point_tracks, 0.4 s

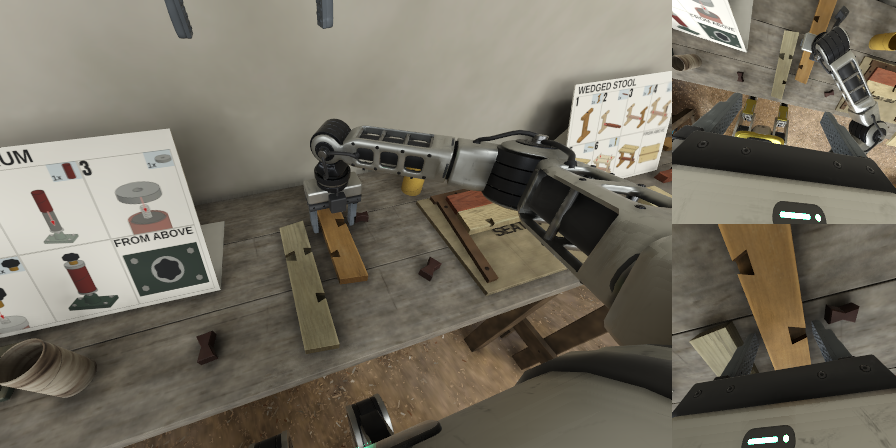R -6 -2 593, 0 67 74, 96 -21 19, 75. L -68 -180 216, 0 67 74, 95 -23 21, 110. Base. Head -18 48. Camera 1243, 0 -67 -74
0: (331.6, 181.3, 0.505)
1: (312.6, 226.3, 0.585)
2: (351.5, 217.8, 0.602)
10: (200.0, -293.7, 0.127)
11: (328.2, 8.8, 0.230)
12: (173.2, 17.7, 0.203)
base: (0.000, 0.000, 0.000)
head: (-0.315, 0.837)

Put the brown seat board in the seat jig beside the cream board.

0: (331.8, 183.4, 0.508)
1: (312.9, 227.8, 0.588)
2: (351.5, 219.3, 0.606)
10: (199.7, -293.3, 0.127)
11: (328.1, 9.0, 0.230)
12: (173.0, 17.9, 0.203)
head: (-0.313, 0.836)
